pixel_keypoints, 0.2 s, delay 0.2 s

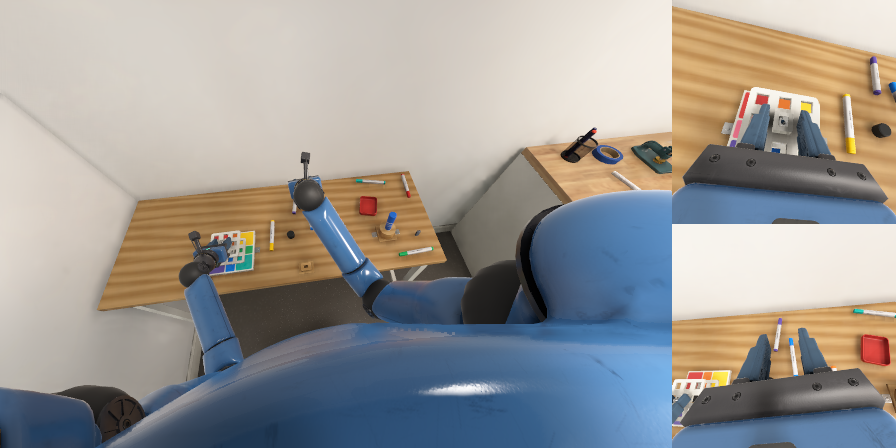R -111 -143 764, -20 -33 92, 97 -22 13, 40. L -434 70 853, -12 -34 93, 99 -13 8, 40. Base. Camera 872, 0 -52 -86

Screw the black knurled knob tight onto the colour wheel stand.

R479465520467457519484451519 L375542455397520463381523464
